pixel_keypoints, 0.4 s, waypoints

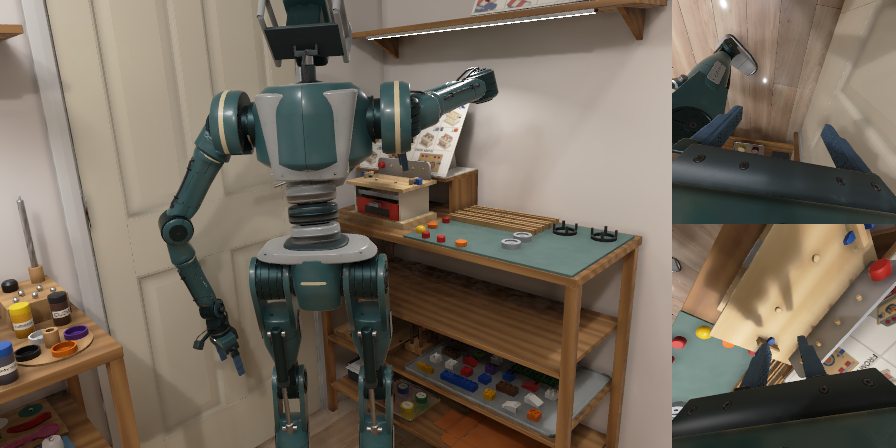R 231 -205 1817, 24 78 57, -12 -56 82, 38. L -332 444 1693, 21 90 39, -62 -18 77, 110. Base. Camera 1387, -6 -96 -28

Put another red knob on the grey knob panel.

R596370471592426470594415471 L385660501386695501405718500 B500501500
